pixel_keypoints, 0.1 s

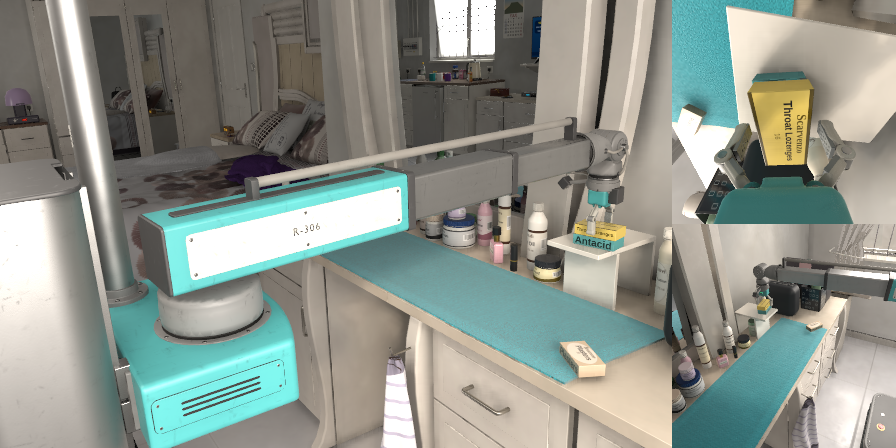R 601 15 1354, 6 96 29, 75 -23 62, 70. Camera 625, -6 -96 -29

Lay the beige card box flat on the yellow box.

R764425498
